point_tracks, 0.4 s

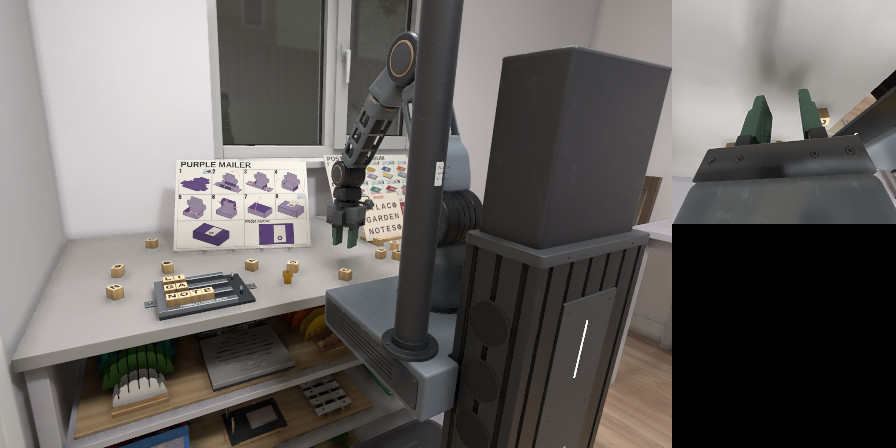R 24 49 1027, -4 97 24, 85 16 -50, 35. Base. Camera 1119, 3 -97 -26
0: (346.0, 198.0, 0.998)
1: (335.3, 238.6, 1.041)
2: (352.4, 242.3, 1.013)
base: (0.000, 0.000, 0.000)

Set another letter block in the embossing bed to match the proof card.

0: (376.4, 193.6, 1.077)
1: (364.9, 231.8, 1.116)
2: (382.6, 234.4, 1.097)
